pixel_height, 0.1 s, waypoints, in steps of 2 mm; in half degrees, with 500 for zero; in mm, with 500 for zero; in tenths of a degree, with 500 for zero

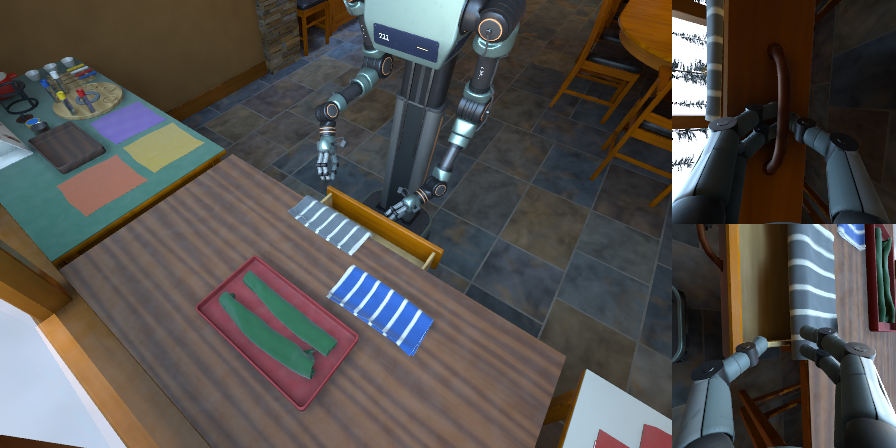R -28 882 929, 3 73 -68, -50 -58 -64, 35, tips 0 -27 145, 12 25 146, -12 25 147. L 203 1035 835, -82 37 -44, 25 91 32, 0, tips 0 9 143, 12 -11 146, -12 -5 144. Base. Camera 1724, 0 78 62, 100 0 0

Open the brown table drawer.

R328175421500500500499t500499501i500499500m500500500 L390214346501500500500t500480489i500519490m500508496
